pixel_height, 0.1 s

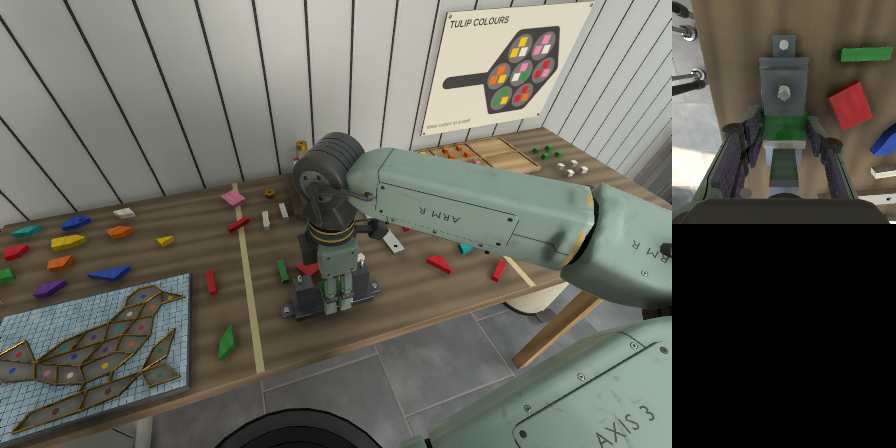R -6 453 295, 0 100 0, -30 0 95, 49. Base. Camera 488, 0 71 71, 100 0 0

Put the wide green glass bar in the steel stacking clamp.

R331288033500500500510 B500500500
